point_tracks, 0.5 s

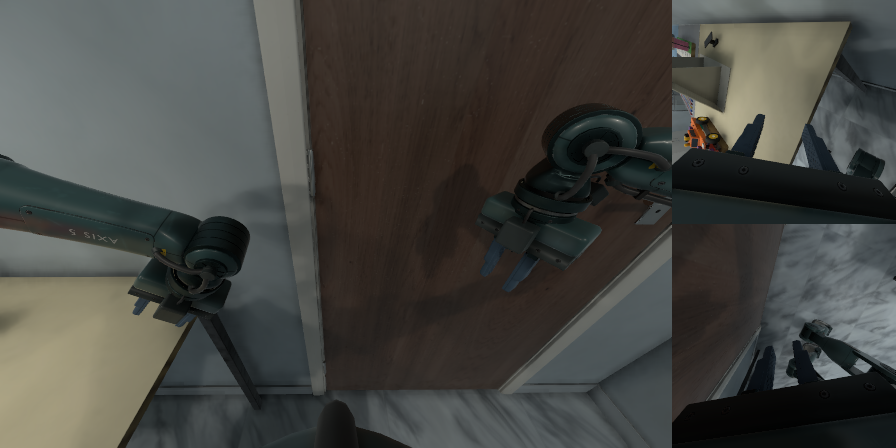R 258 81 354, 0 81 58, 52 50 -70, 25. L -287 147 372, -69 57 45, 72 51 46, 53. Base. Head 0 35. Camera 432, 0 -82 -57
0: (538.6, 209.8, 0.285)
1: (484.4, 265.2, 0.370)
2: (513.6, 284.0, 0.339)
10: (190.8, 278.8, 0.318)
11: (184.8, 318.5, 0.389)
12: (137.2, 304.1, 0.355)
base: (0.000, 0.000, 0.000)
head: (0.001, 0.610)

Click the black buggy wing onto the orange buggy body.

0: (538.6, 209.8, 0.285)
1: (484.3, 265.2, 0.370)
2: (513.5, 284.0, 0.339)
10: (165.4, 264.5, 0.340)
11: (152.4, 278.9, 0.421)
12: (101.3, 297.2, 0.355)
head: (0.004, 0.610)
